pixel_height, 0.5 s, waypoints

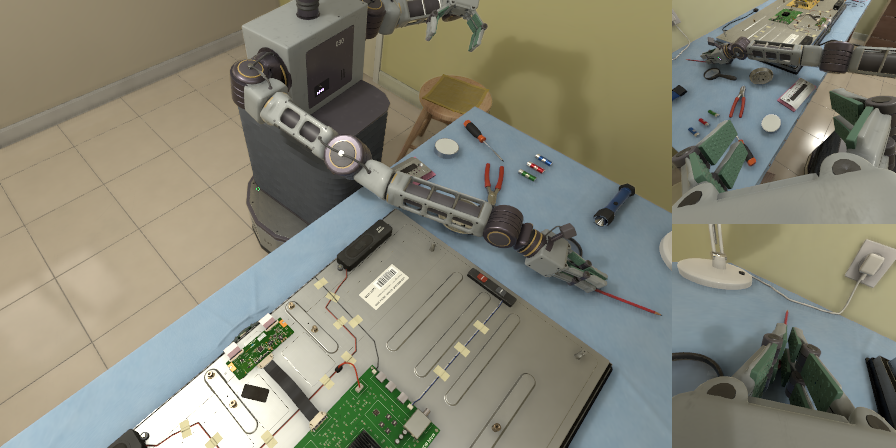R 572 787 438, 85 30 -42, -44 -2 -90, 6. L 309 553 1021, -20 61 -77, -98 -20 9, 110. Camera 818, 0 80 60, 100 0 0

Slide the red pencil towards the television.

R586290032500500500498 L452041265
